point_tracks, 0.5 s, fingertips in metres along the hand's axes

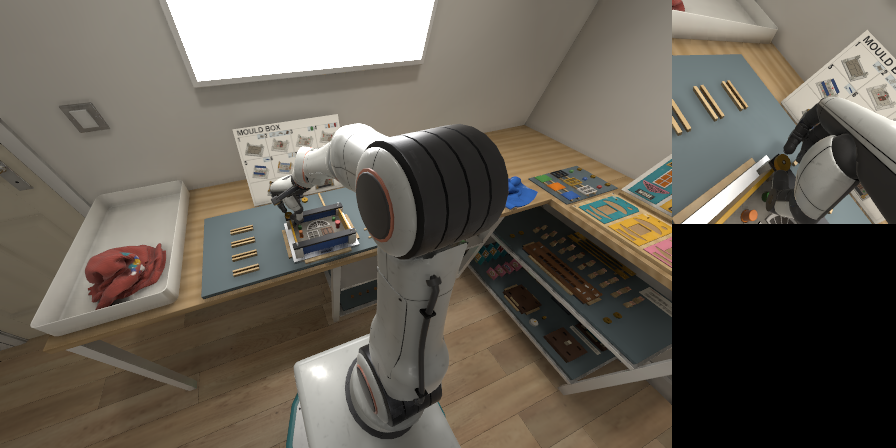R -163 -28 825, 1 68 74, -69 -53 50, 15, tips 24 41 154, 24 93 157, 9 62 105, -14 57 94, -30 55 85. Base. Camera 669, 0 -68 -74
0: (282.9, 188.2, 0.737)
1: (291.9, 217.5, 0.817)
2: (286.0, 212.4, 0.834)
3 thumb: (0.024, 0.041, 0.154)
4 index: (0.024, 0.093, 0.157)
5 middle: (0.009, 0.062, 0.105)
6 ring: (-0.014, 0.057, 0.094)
7 little: (-0.030, 0.055, 0.085)
base: (0.000, 0.000, 0.000)

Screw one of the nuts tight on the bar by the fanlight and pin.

0: (283.0, 188.0, 0.737)
1: (293.0, 216.0, 0.821)
2: (284.2, 213.5, 0.830)
4 index: (0.024, 0.092, 0.156)
5 middle: (0.009, 0.061, 0.106)
7 little: (-0.030, 0.055, 0.084)
